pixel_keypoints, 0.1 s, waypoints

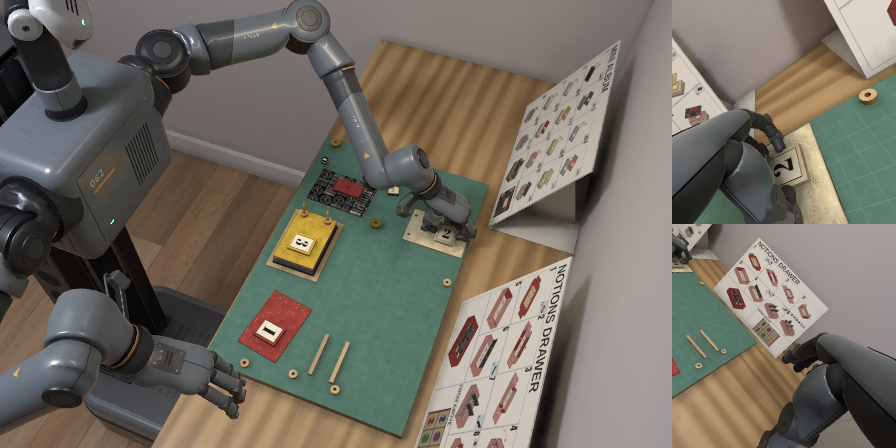R -200 232 944, -1 58 81, 99 11 -7, 96, tips 17 -13 122, 29 106 123, 6 107 125, -18 107 121. L 245 23 1450, 0 58 81, -98 -15 11, 23, tips 17 -19 108, 26 -74 108, 6 -44 65, -13 -40 58. Base. Camera 1205, 0 -59 -81

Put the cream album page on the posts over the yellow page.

R347684500323729500401745500t500500500 L609447476596495478608501477t501494499i499506498m500499498r500499499 B500500500
